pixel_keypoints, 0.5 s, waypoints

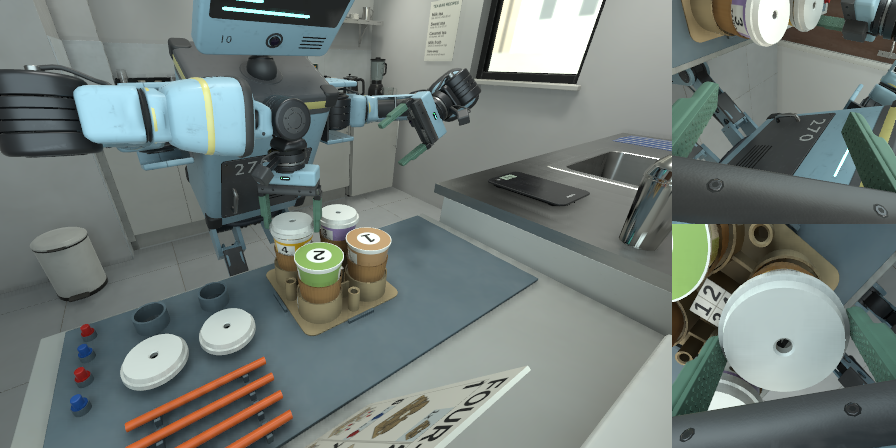R -90 -1 617, -1 88 48, -99 -7 11, 93. L 139 -191 710, -77 63 -5, -53 -69 -49, 97. Base. Camera 446, 1 -88 -48

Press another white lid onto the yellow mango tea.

R453424511480509511432504509 L595332500547349503566405498 B500500500
